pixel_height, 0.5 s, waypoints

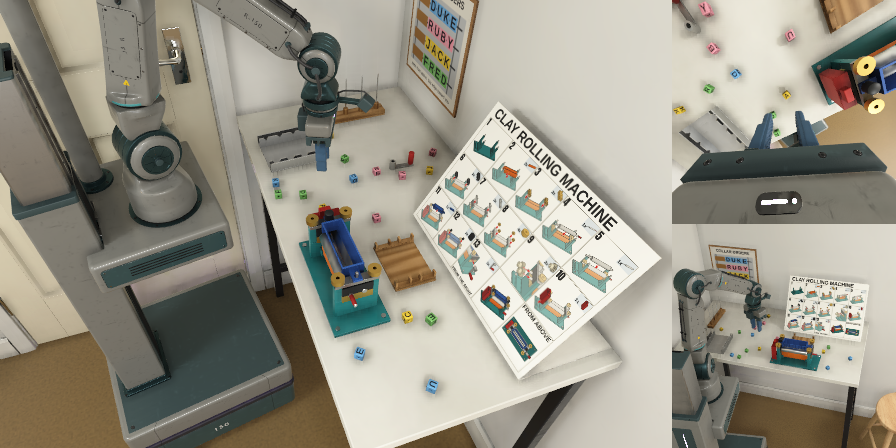R -27 651 822, 1 100 0, -11 0 -99, 32. Camera 796, 0 72 70, 100 0 0

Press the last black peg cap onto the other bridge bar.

R318130145500402500500
